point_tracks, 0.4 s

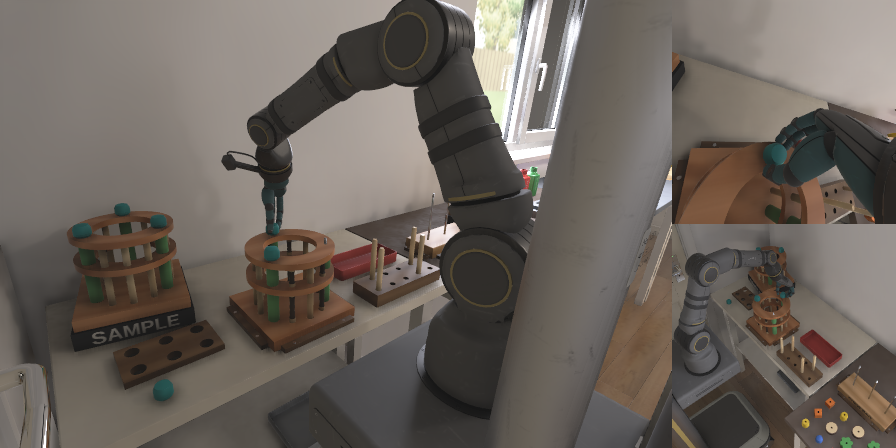R -133 3 773, -5 99 13, 3 -13 99, 31, tips 13 17 104, 20 61 105, 5 61 106. Base. Camera 442, 3 -94 -34
0: (273.2, 166.4, 0.758)
1: (269.3, 225.9, 0.748)
2: (274.0, 222.7, 0.798)
3: (0.013, 0.017, 0.104)
4: (0.020, 0.061, 0.105)
5: (0.005, 0.061, 0.106)
base: (0.000, 0.000, 0.000)

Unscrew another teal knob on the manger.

0: (283.0, 168.2, 0.743)
1: (260.8, 223.3, 0.762)
2: (283.9, 225.1, 0.786)
